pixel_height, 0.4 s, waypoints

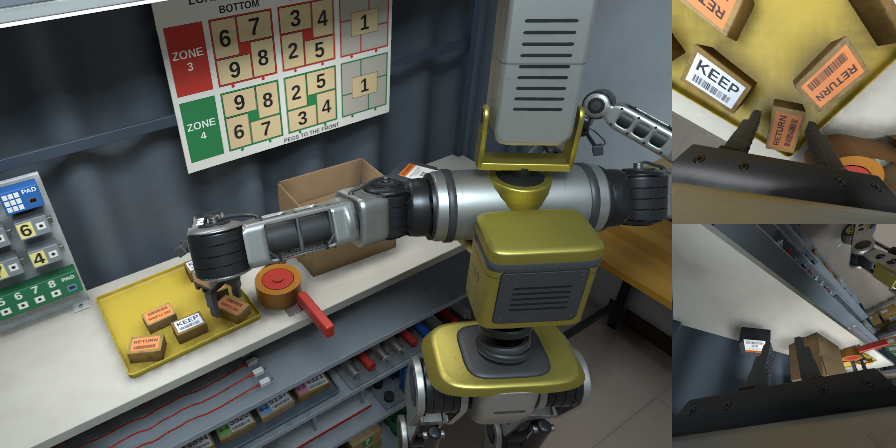R 454 678 1170, -56 81 16, -13 11 -99, 30. L -274 850 886, 0 100 0, 52 0 85, 63. Base. Camera 890, -2 59 81, 100 3 0

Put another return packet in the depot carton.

R528163212500500501500 L226303032500501500495 B500500500
